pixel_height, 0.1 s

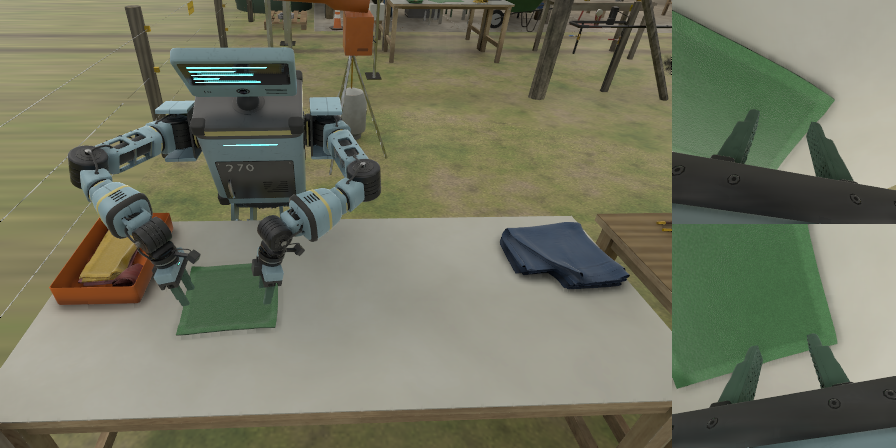R -403 846 840, 23 97 0, 5 -1 -100, 51. L -188 849 853, -20 98 -2, 33 5 -94, 53. Base. Camera 931, 1 58 81, 100 -1 0

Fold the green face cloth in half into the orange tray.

R192283084500500502500 L262282081497515499501 B500500500
